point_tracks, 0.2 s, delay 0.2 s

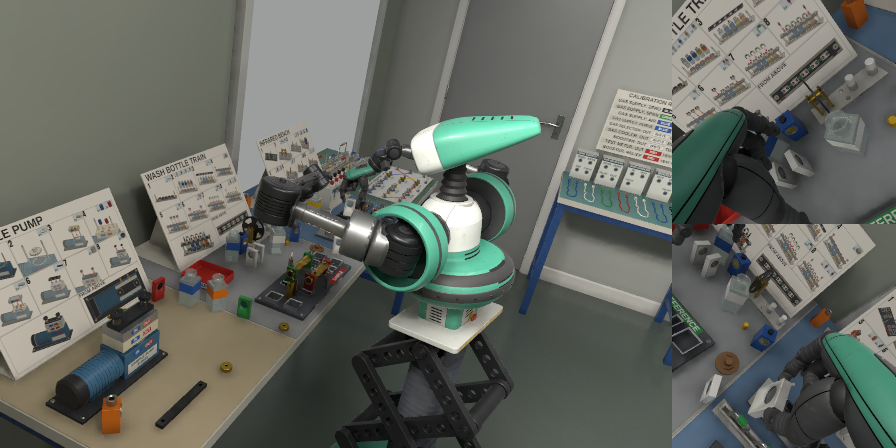R 50 -81 1866, -16 89 43, -98 -19 2, 17, tips 16 25 124, 16 68 125, 6 45 63, -10 43 56, -22 41 51. L -173 5 1704, -17 90 41, 88 32 -35, 71, tips 15 12 123, 16 -105 124, 6 -44 74, -10 -40 66, -21 -39 59. Base. Camera 882, 17 -89 -42
0: (356.2, 165.4, 1.815)
1: (355.2, 200.0, 1.866)
2: (344.5, 197.9, 1.867)
3: (0.016, 0.025, 0.124)
4: (0.016, 0.068, 0.125)
5: (0.006, 0.045, 0.063)
6: (-0.010, 0.043, 0.056)
7: (-0.022, 0.041, 0.051)
10: (283.5, 188.5, 1.654)
11: (291.3, 229.5, 1.688)
12: (266.0, 219.8, 1.720)
13: (0.015, 0.012, 0.123)
14: (0.016, -0.105, 0.124)
15: (0.006, -0.044, 0.074)
16: (-0.010, -0.040, 0.066)
17: (-0.021, -0.039, 0.059)
base: (0.000, 0.000, 0.000)

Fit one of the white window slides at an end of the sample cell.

0: (352.7, 167.6, 1.774)
1: (349.5, 202.4, 1.825)
2: (343.1, 201.1, 1.826)
3: (0.017, 0.044, 0.119)
4: (0.018, 0.049, 0.119)
6: (-0.010, 0.044, 0.056)
7: (-0.021, 0.041, 0.051)
10: (280.5, 181.6, 1.638)
11: (288.4, 223.2, 1.672)
12: (262.9, 213.5, 1.704)
15: (0.006, -0.044, 0.075)
16: (-0.010, -0.041, 0.065)
17: (-0.021, -0.040, 0.059)
